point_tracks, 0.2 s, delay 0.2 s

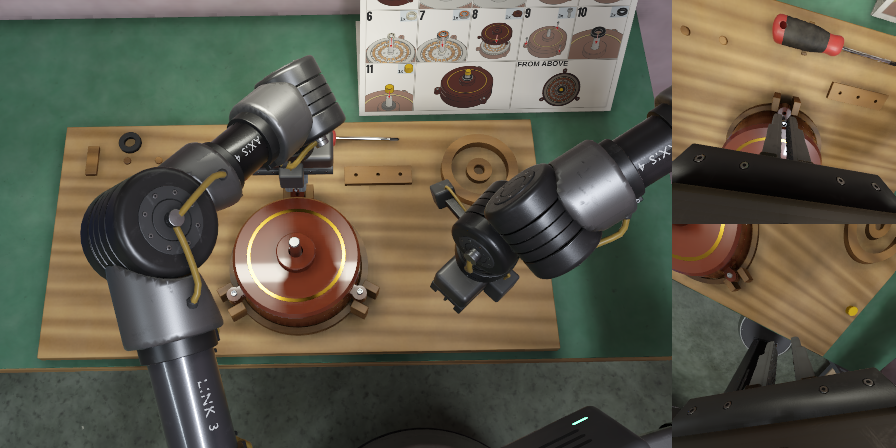R 166 81 946, 0 37 93, 72 -64 26, 21. L -59 -61 1083, 0 37 93, 100 -1 0, 8. Base. Camera 1088, 0 -37 -93
0: (482.2, 255.3, 0.834)
1: (454.0, 297.3, 0.940)
2: (475.7, 276.0, 0.951)
10: (289.7, 143.1, 0.972)
11: (304.1, 181.3, 1.084)
12: (285.0, 181.6, 1.083)
base: (0.000, 0.000, 0.000)

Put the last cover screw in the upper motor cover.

10: (290.5, 144.6, 0.975)
11: (302.2, 182.6, 1.087)
12: (288.5, 182.8, 1.087)
